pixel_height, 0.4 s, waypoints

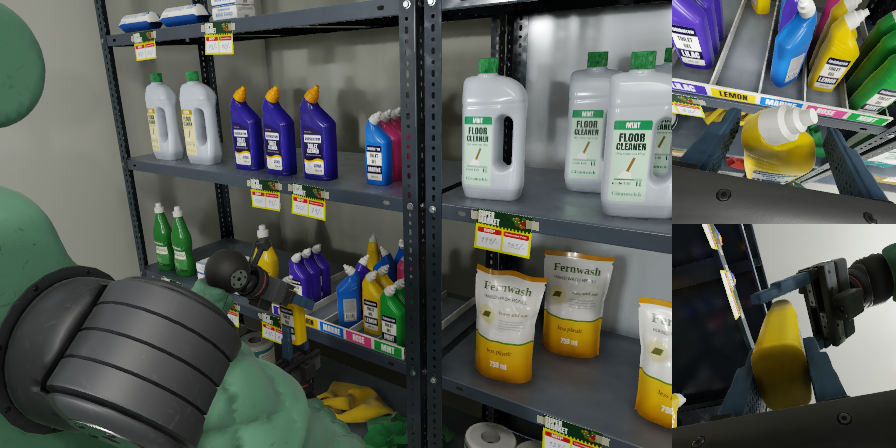R -126 576 1115, 0 -100 0, -64 0 -77, 36. L -119 510 1123, 55 59 59, 74 0 -68, 77. Base. Camera 642, -2 29 96, 100 6 0

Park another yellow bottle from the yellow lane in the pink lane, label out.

R293327067500500500464 L294298132500500500460 B499500500
